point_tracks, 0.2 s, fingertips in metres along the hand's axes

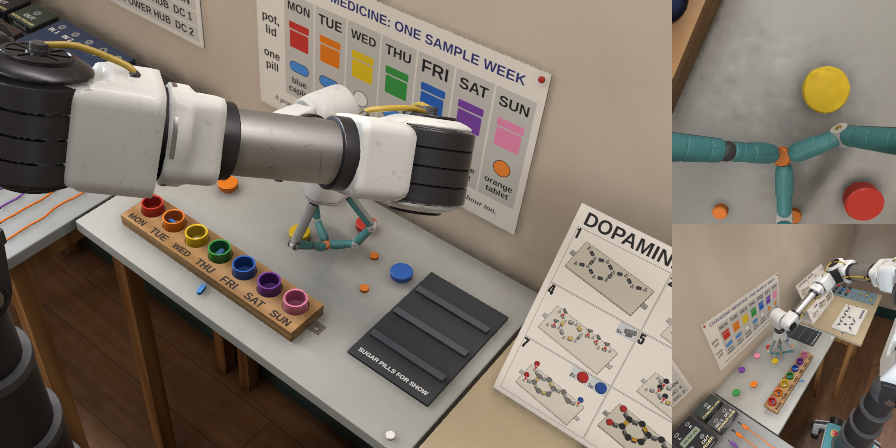R -16 53 1414, -2 73 69, 64 -52 57, 9, tips 0 -11 164, 9 5 166, -9 5 166. Base. Camera 1805, 2 -73 -68
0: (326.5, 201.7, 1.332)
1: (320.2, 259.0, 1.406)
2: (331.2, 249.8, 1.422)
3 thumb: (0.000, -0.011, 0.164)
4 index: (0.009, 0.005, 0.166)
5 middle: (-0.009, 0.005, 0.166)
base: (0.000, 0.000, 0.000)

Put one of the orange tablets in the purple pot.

0: (310.5, 198.0, 1.289)
1: (306.6, 255.9, 1.366)
2: (314.6, 249.4, 1.377)
3 thumb: (0.000, -0.006, 0.162)
4 index: (0.001, 0.001, 0.161)
5 middle: (0.000, 0.000, 0.161)
